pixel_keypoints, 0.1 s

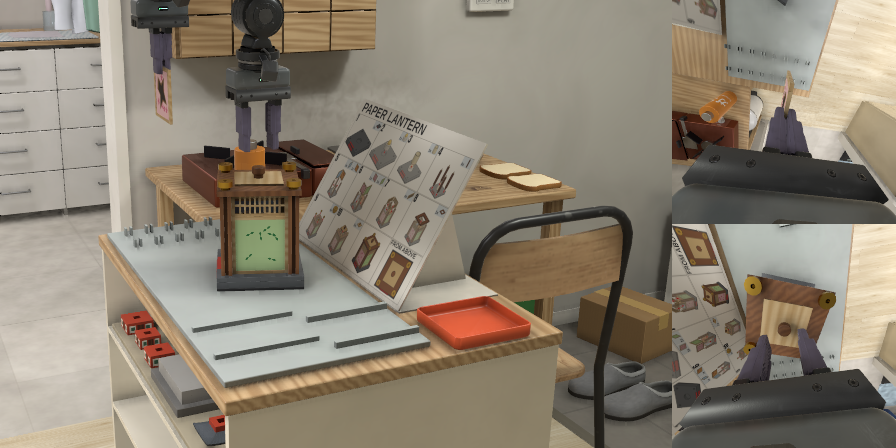R -128 -135 1572, -2 95 31, -89 13 -44, 39. L -321 -290 1758, -1 95 31, -90 12 -42, 4. Base. Camera 1362, 2 -95 -31

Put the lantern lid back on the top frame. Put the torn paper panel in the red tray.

R422249495438355495406360495 L324166500321265501332264499 B500500500
